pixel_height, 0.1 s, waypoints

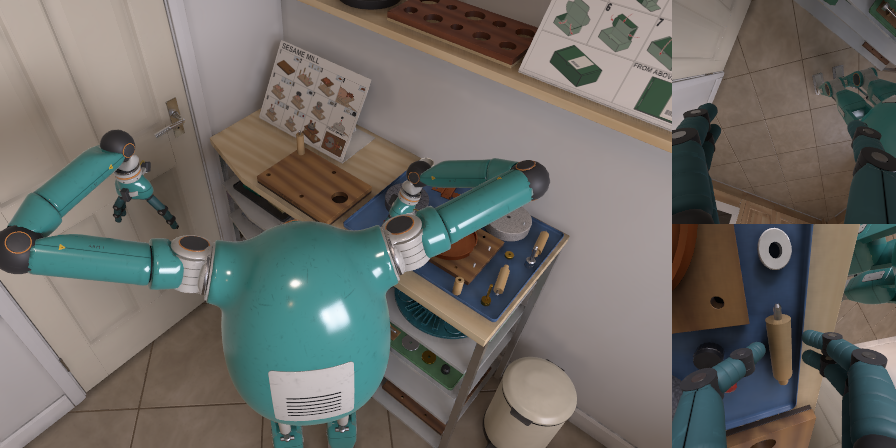R 157 1158 1041, -29 95 -13, -60 -28 -75, 37, tips 0 -28 146, 12 26 146, -12 26 147. L -482 959 925, 1 100 0, 97 -1 -23, 126, tips 0 75 145, 12 -74 147, -12 -74 147. Base. Camera 1198, 0 73 69, 100 0 0

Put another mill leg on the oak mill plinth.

R388239026501499500501t500500500i500500500m500500500 B500500500
